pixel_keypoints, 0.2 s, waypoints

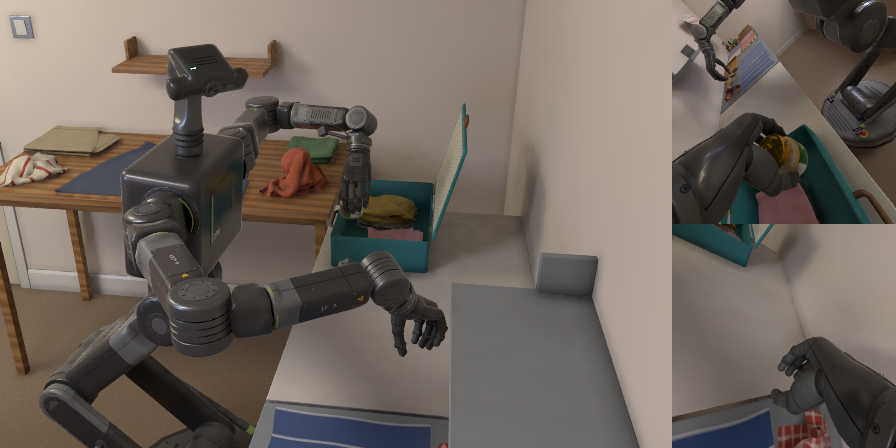R 140 226 1359, 1 89 45, 69 -33 65, 28, tips 15 25 124, 21 68 125, 4 69 125, -13 69 122, -27 71 109. L 38 -54 1923, 0 90 44, 15 -44 89, 51, tips 15 -16 124, 21 -81 125, 4 -82 125, -12 -74 122, -28 -76 109. Base. Camera 951, 0 -90 -44

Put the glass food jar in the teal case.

R576597500564688498582669501t500499500i500501500m500500500r500500500l500500500 L514411514516466510512479517t503465490i499521496m501513497r500503499l500500500 B500500500
